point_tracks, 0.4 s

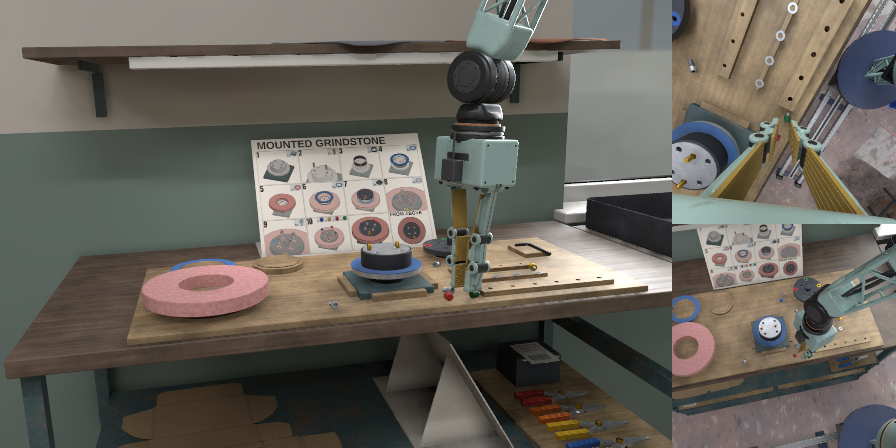R 229 91 1097, -3 98 18, 52 17 -84, 21. Base. Camera 381, -3 -98 -21
0: (470.6, 207.3, 1.075)
1: (457.8, 272.2, 1.114)
2: (473.8, 277.7, 1.080)
base: (0.000, 0.000, 0.000)

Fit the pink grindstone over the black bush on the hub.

0: (424.3, 187.1, 1.065)
1: (412.6, 253.4, 1.103)
2: (429.9, 257.9, 1.072)
